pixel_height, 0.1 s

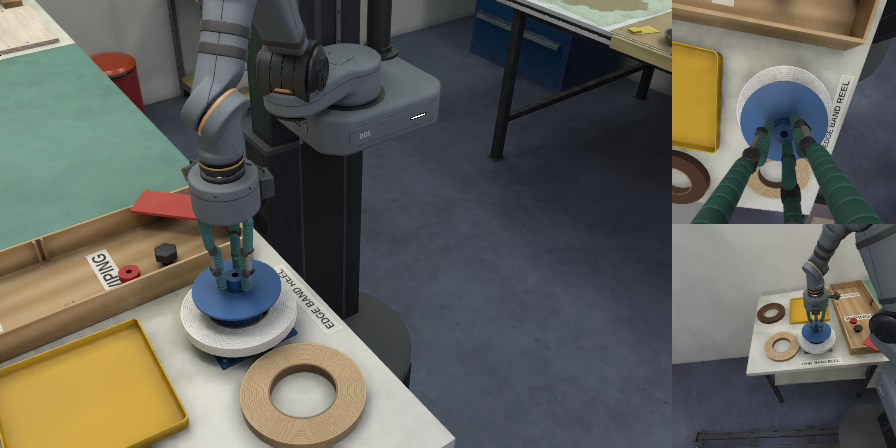R -161 722 806, 0 100 -1, 7 1 100, 29. Base. Camera 833, 0 61 80, 100 0 0

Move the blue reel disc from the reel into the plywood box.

R232261142500500500486 B500500500
